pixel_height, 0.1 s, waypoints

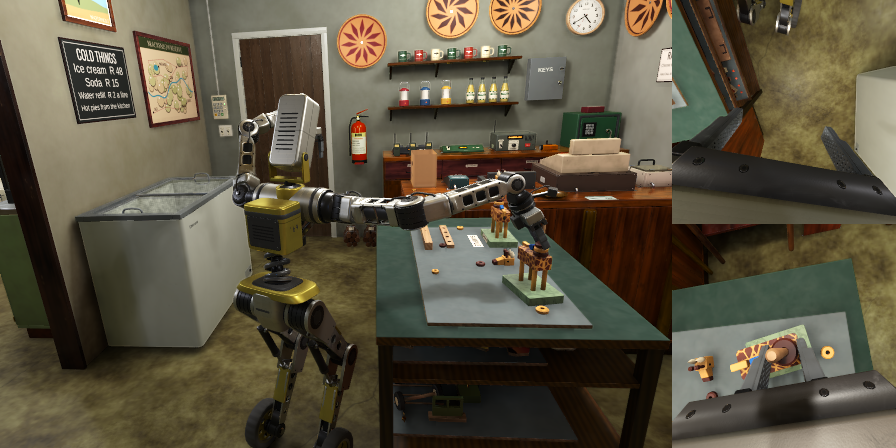R 582 446 1148, 50 87 0, 0 0 -100, 35. L -131 266 1908, 0 100 0, -86 0 52, 110. Base. Camera 635, -1 30 95, 100 5 0

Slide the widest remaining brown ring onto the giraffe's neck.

R541241189500500500494 B500500500
